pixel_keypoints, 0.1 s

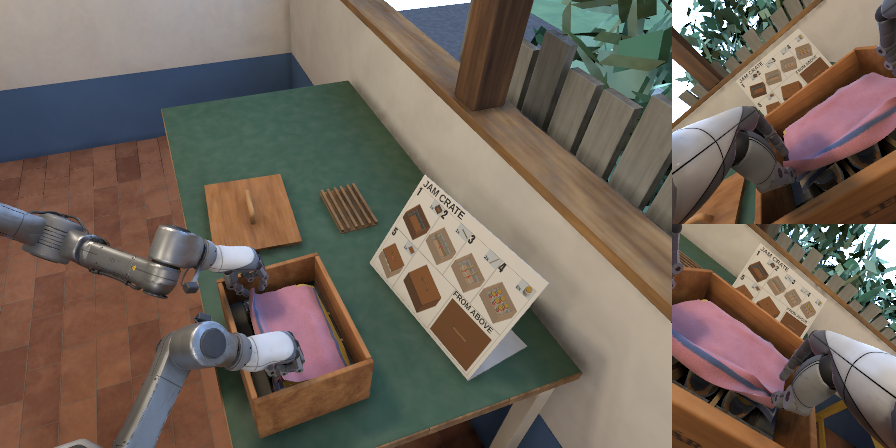R -104 292 1009, 15 68 72, 91 -37 16, 9, tips 16 32 135, 16 69 135, 7 47 80, -11 43 71. L -192 151 1151, 15 67 72, -92 37 -16, 9, tips 16 -33 134, 17 -69 136, 7 -47 80, -11 -43 72. Base. Camera 1046, 2 -73 -68

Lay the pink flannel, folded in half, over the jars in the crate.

R434664496441714495454706496t500501499i500500500m500500500r500500500 L402543497409598495423589497t500500500i500500500m500500500r500500500 B500500500
